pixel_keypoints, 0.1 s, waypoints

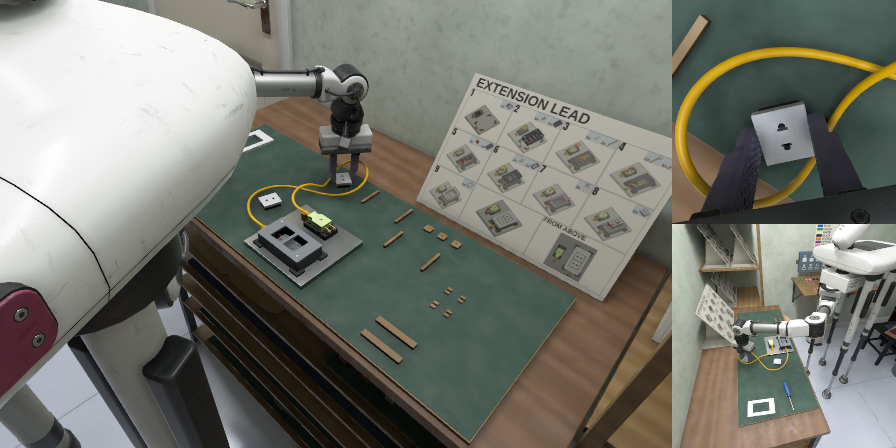R 16 -114 1057, -4 76 65, -98 8 -16, 35. Base. Camera 636, 2 -76 -65

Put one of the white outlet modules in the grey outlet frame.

R509359498510427496501428501 B500500500
